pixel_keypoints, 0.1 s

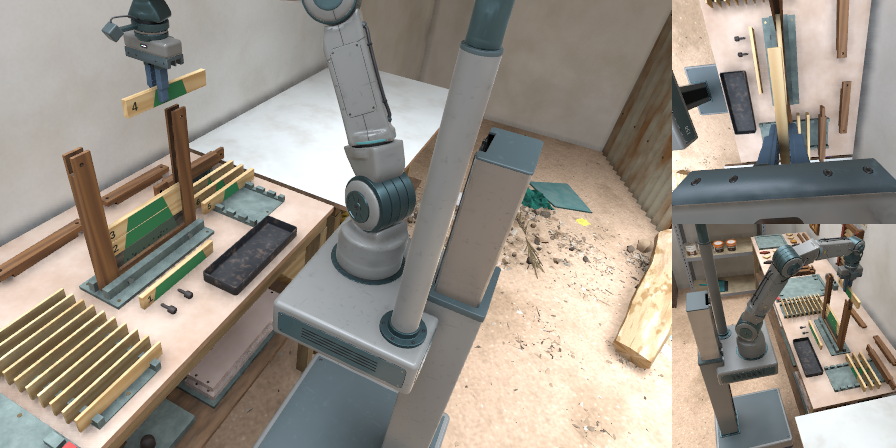R -376 -276 1010, -10 79 60, -89 -35 31, 11. Base. Camera 827, 10 -79 -60

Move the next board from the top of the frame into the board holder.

R339212542348298541341294538 B500500500
